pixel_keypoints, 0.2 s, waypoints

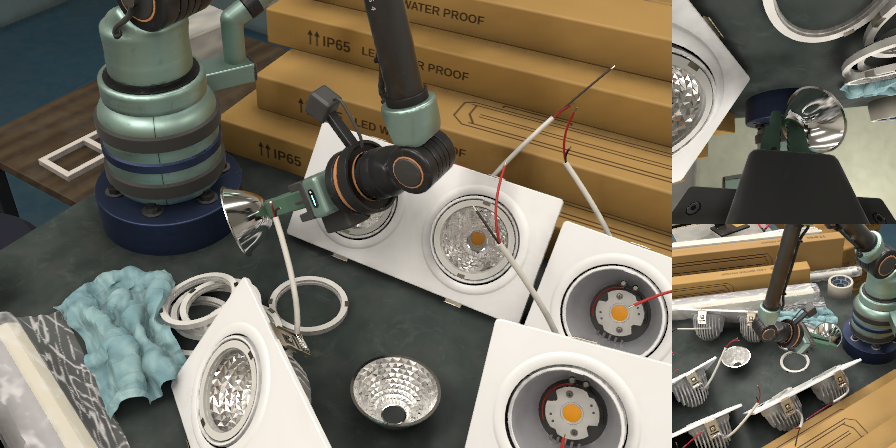R -78 -15 845, -66 17 73, -66 33 -67, 6. Camera 581, 0 -78 -62

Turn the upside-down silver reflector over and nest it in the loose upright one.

R497473517431478513411490509
